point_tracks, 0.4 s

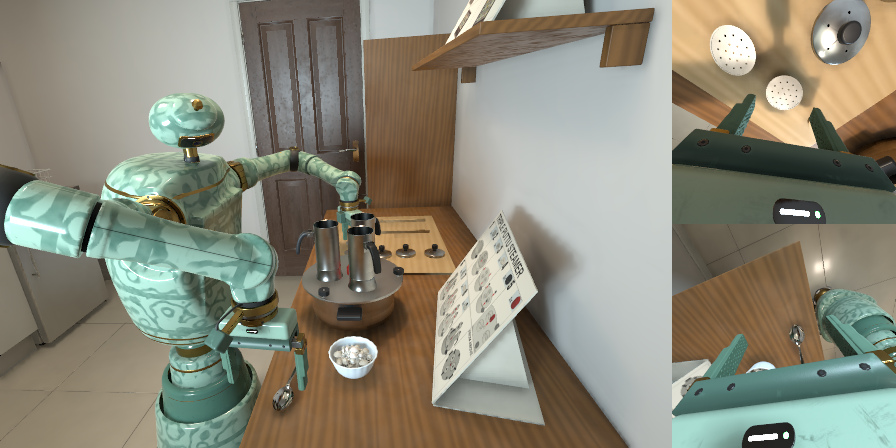R -113 250 595, 6 94 34, -98 -1 20, 110. L 54 59 1318, 5 94 33, 40 28 -87, 76. Base. Camera 1388, -6 -94 -33
0: (256.3, 313.2, 0.554)
1: (304.4, 379.6, 0.582)
2: (229.6, 372.4, 0.608)
10: (348.6, 207.8, 1.278)
11: (355.9, 243.8, 1.276)
12: (344.4, 235.2, 1.360)
base: (0.000, 0.000, 0.000)

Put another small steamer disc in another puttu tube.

0: (256.3, 313.4, 0.554)
1: (304.5, 379.8, 0.582)
2: (229.6, 372.6, 0.608)
10: (349.0, 212.0, 1.286)
11: (356.5, 247.8, 1.284)
12: (345.0, 239.0, 1.368)
